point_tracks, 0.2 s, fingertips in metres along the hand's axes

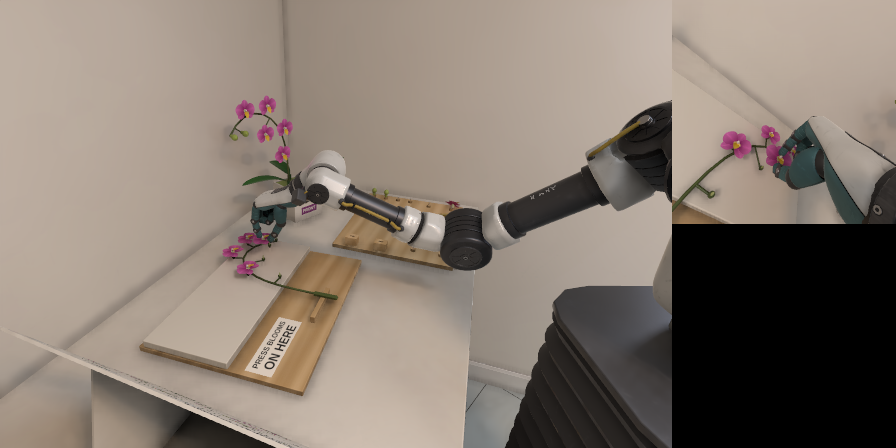R -164 26 885, -22 84 49, -93 -33 14, 4, tips 15 34 125, 16 62 126, 7 44 69, -10 41 60, -22 40 55. Base. Camera 1333, 2 -89 -46
0: (272.2, 188.6, 0.825)
1: (269.6, 235.6, 0.883)
2: (260.4, 232.3, 0.886)
3 thumb: (0.015, 0.034, 0.125)
4 index: (0.016, 0.062, 0.126)
5 middle: (0.007, 0.044, 0.069)
6 ring: (-0.010, 0.041, 0.060)
7 little: (-0.022, 0.040, 0.055)
base: (0.000, 0.000, 0.000)

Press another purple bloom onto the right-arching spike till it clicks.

0: (271.6, 189.0, 0.825)
1: (268.3, 235.7, 0.883)
2: (260.5, 232.9, 0.886)
3 thumb: (0.015, 0.039, 0.124)
4 index: (0.016, 0.057, 0.125)
5 middle: (0.006, 0.044, 0.069)
7 little: (-0.021, 0.040, 0.055)
